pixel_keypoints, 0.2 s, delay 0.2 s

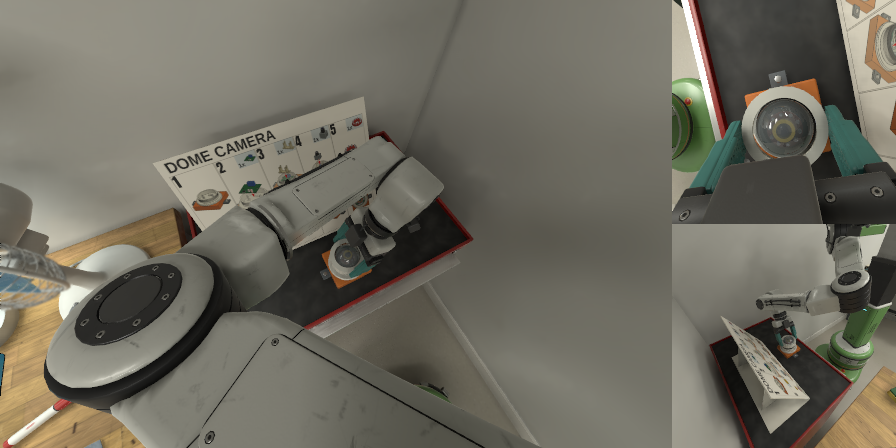R 28 70 516, -40 55 73, -40 -82 40, 80. Base. Head -11 64. Camera 572, 0 -44 -90

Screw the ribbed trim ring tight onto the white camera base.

R539505520520574520503521514 E500500
